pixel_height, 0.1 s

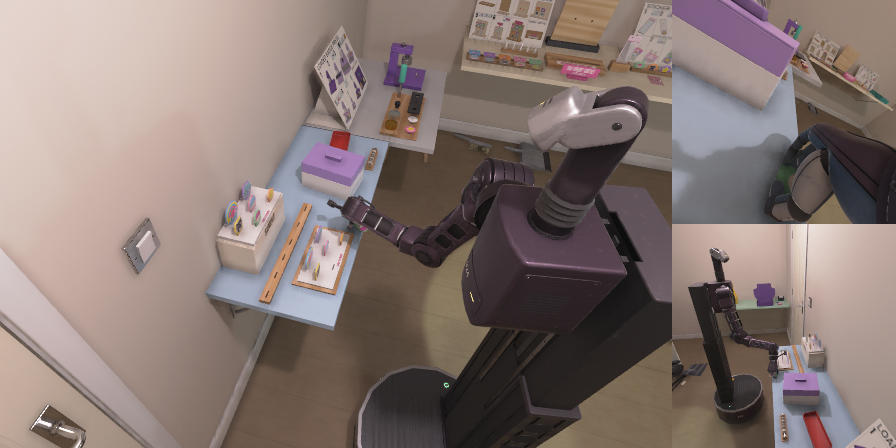R 106 1018 934, -14 98 10, 57 0 82, 16, tips 14 19 91, 14 57 92, 5 38 52, -9 36 47, -18 35 43. Base. Camera 1019, 3 74 67, 100 -4 0

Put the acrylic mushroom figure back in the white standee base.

R354221004500500500505t499497500i499506499m500498506r500498505l500498504 B500500500
